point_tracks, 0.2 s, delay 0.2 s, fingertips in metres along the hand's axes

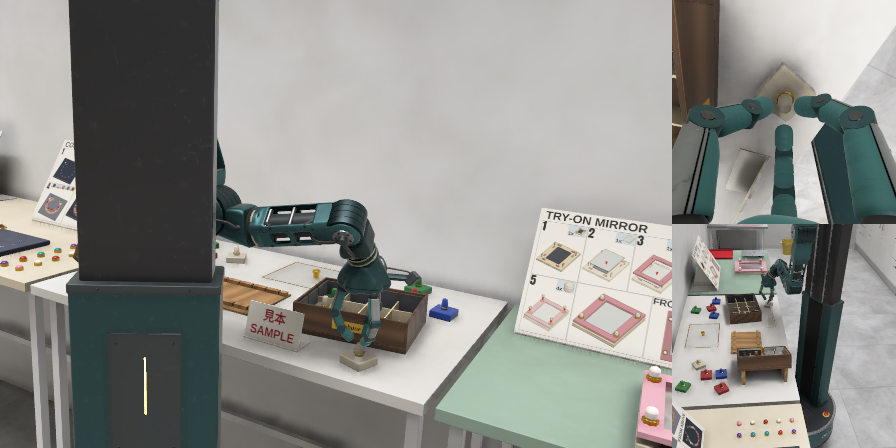R 46 211 1199, -6 97 23, -57 16 -80, 23, tips 0 -20 152, 17 10 152, -17 10 152. Base. Camera 538, 6 -97 -23
0: (363.4, 273.5, 1.171)
1: (365.3, 329.9, 1.217)
2: (353.0, 336.7, 1.182)
3 thumb: (0.000, -0.020, 0.152)
4 index: (0.017, 0.010, 0.152)
5 middle: (-0.017, 0.010, 0.152)
base: (0.000, 0.000, 0.000)

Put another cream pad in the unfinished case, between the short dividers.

0: (362.7, 280.6, 1.174)
1: (363.1, 337.4, 1.215)
2: (353.8, 342.7, 1.189)
3 thumb: (0.000, -0.015, 0.152)
4 index: (0.012, 0.007, 0.153)
5 middle: (-0.013, 0.008, 0.152)
